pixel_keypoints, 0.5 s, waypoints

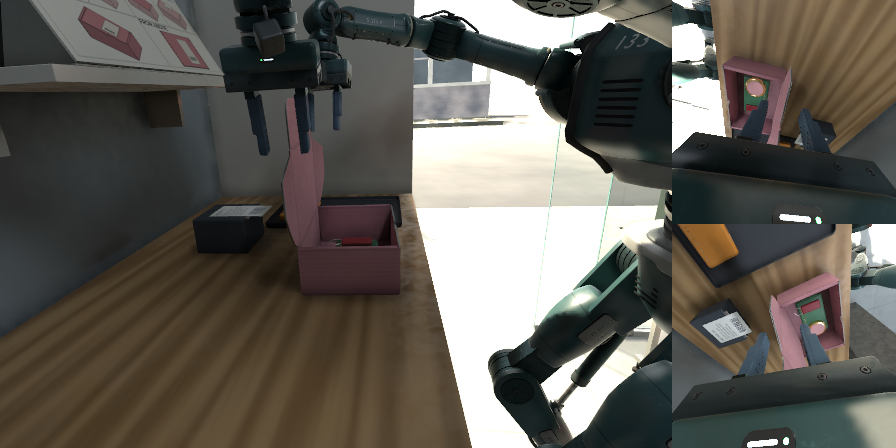R -25 -204 795, 1 99 12, 96 2 -27, 44. L -69 -106 511, 7 86 50, -100 3 9, 44. Base. Camera 303, -5 -95 -32

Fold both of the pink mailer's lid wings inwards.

R480264501466356501496354501 L433235508424384507470380508 B500500500
